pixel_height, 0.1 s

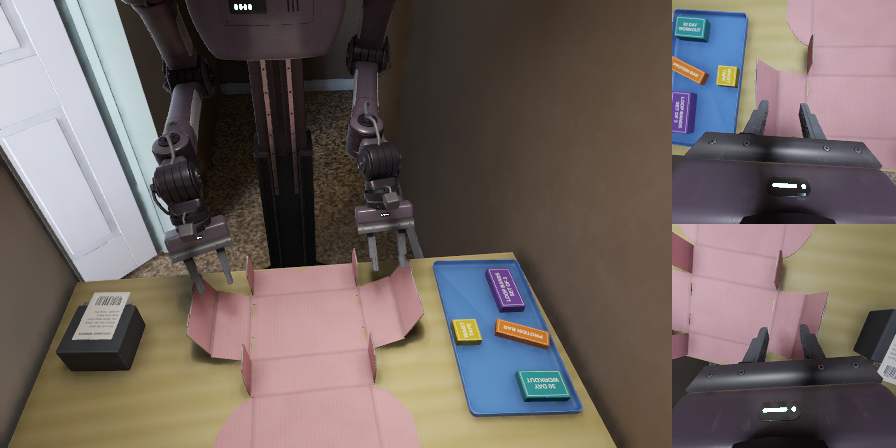R -230 664 531, 20 93 -32, -92 7 -38, 44. L 113 667 586, 13 86 -50, -99 11 -7, 44. Base. Camera 824, 1 69 72, 100 -1 0

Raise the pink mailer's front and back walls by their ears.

R213292153512502504500 L383254144490499500500 B500500500
